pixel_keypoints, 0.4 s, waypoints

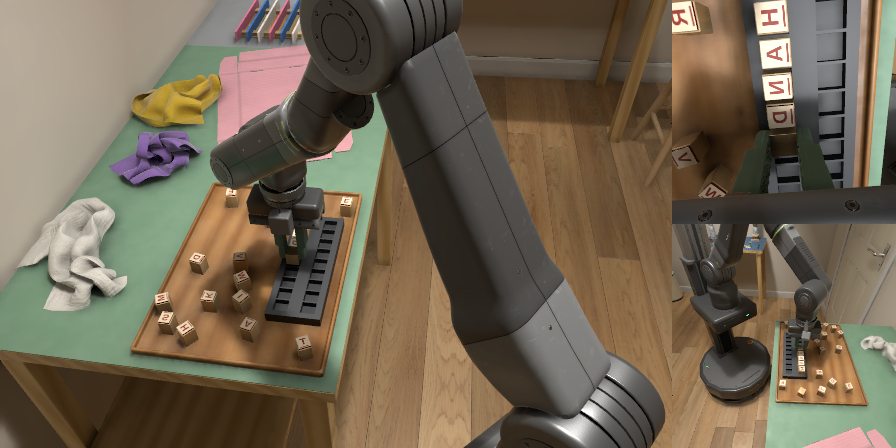R -71 42 979, 5 72 69, 98 8 -16, 21. Base. Camera 1552, -5 -72 -69

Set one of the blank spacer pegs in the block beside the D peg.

R449463508441542508472546507
